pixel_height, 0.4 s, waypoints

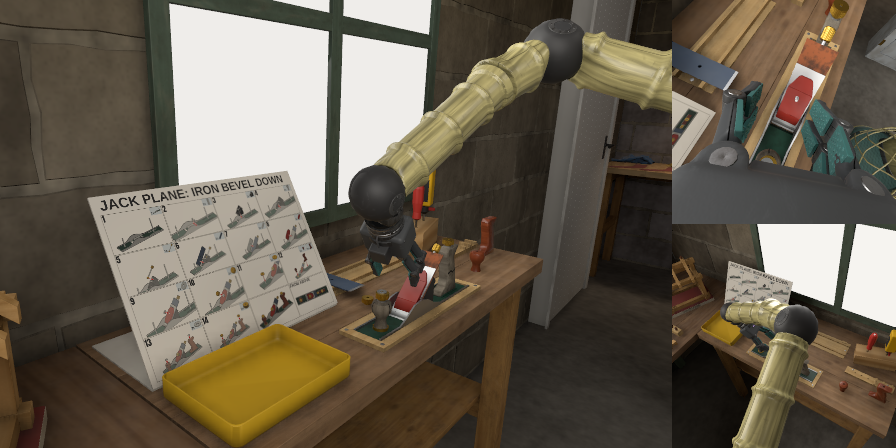R 128 315 888, 27 73 62, 88 8 -47, 63. Base. Camera 426, 1 26 97, 100 -3 0

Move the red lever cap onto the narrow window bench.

R404269103499523489499 B500500500
